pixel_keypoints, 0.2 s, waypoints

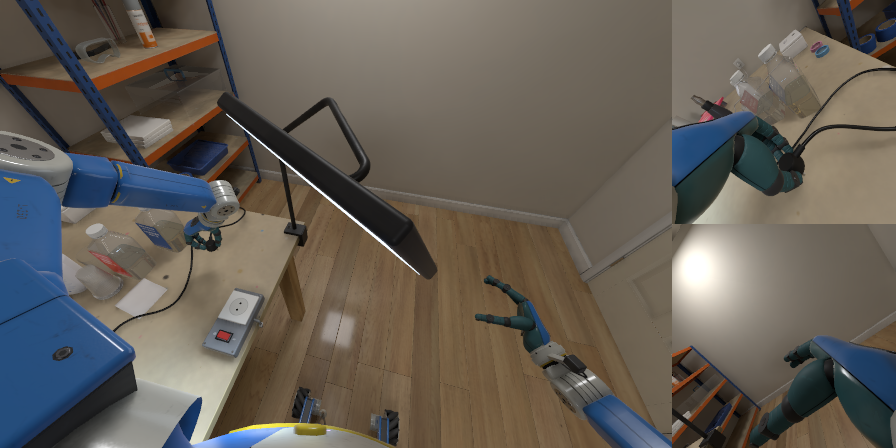R 373 184 611, -83 -35 44, 55 -62 55, 96, tips 15 -12 123, 21 106 124, 4 106 125. L -389 60 758, 0 66 75, 100 -4 4, 25, tips 15 -24 125, 22 -65 126, 4 -64 125. Base. Camera 707, 0 -67 -74

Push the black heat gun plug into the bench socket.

R705647500 L365509436386546447375551439t502483496i499511496m500503499 B500501499
